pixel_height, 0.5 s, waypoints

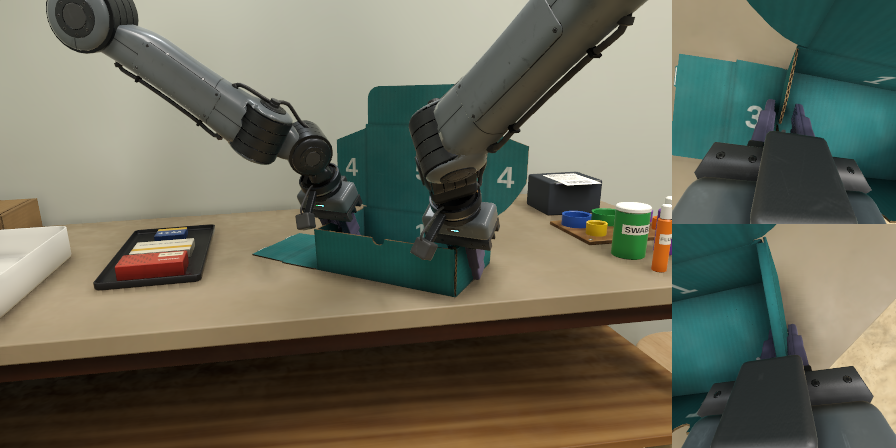R 197 293 753, 28 86 43, 83 0 -55, 14. L 8 286 901, 28 86 42, 83 0 -55, 26. Base. Camera 317, -1 28 96, 100 4 0

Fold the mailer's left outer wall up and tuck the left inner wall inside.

R469272014503500498496 L316200097484500511477 B500500500
